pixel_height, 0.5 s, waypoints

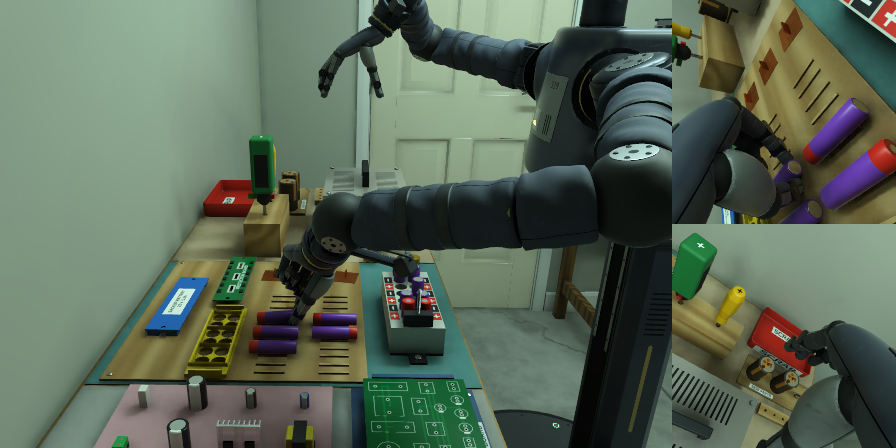R 35 143 1182, 0 100 0, -100 0 6, 96, tips 15 -12 123, 21 106 124, 4 106 125, -13 107 122, -28 104 102. L -57 411 716, -41 91 1, -1 0 -100, 6, tips 15 -32 125, 16 -61 125, 7 -44 68, -10 -41 61, -21 -40 55. Base. Camera 430, 0 35 94, 100 -1 0

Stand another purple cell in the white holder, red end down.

R351091287 L296292052500498515494t500495499i500505499m500500501r500500500l501500500 B500500500
